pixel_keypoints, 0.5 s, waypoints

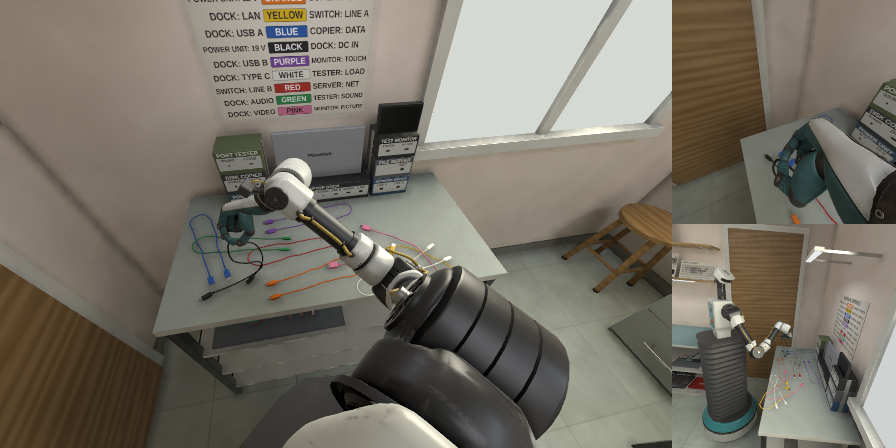R -245 48 614, -30 92 26, -85 -38 35, 0, tips 18 39 107, 19 50 108, 7 45 63, -10 43 56, -22 42 51. Base. Head -51 46. Camera 1499, 1 -69 -72

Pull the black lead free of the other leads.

R414464521407537522401531522t503522484i505481484m500500500r500500500l500500500 B500500500
